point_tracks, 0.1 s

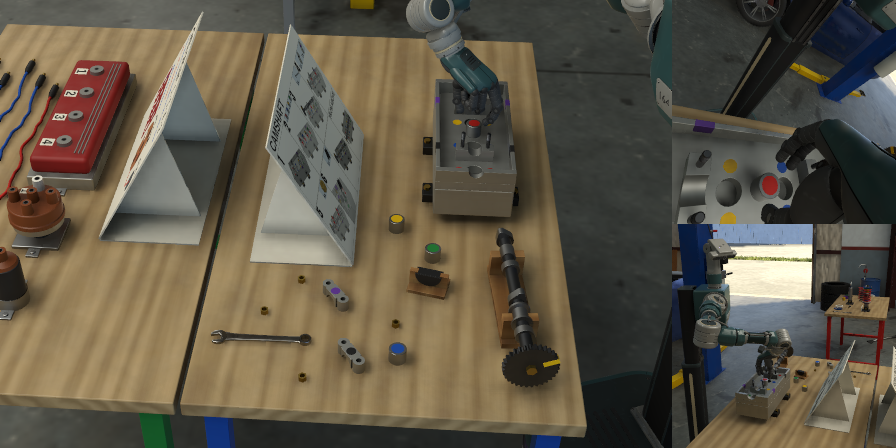R 272 -220 2063, 0 77 64, 83 36 -43, 46, tips 15 17 124, 23 77 125, 6 77 126, -10 41 66, -21 39 60. Base. Camera 1308, 0 -77 -64
0: (478.8, 58.0, 1.986)
1: (458.8, 105.8, 2.077)
2: (488.4, 116.3, 2.049)
3: (0.015, 0.017, 0.124)
4: (0.023, 0.077, 0.125)
5: (0.006, 0.077, 0.126)
6: (-0.010, 0.041, 0.066)
7: (-0.021, 0.039, 0.060)
base: (0.000, 0.000, 0.000)

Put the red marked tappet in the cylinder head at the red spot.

0: (478.1, 65.8, 1.998)
1: (458.2, 113.1, 2.089)
2: (487.4, 123.6, 2.061)
4: (0.023, 0.078, 0.125)
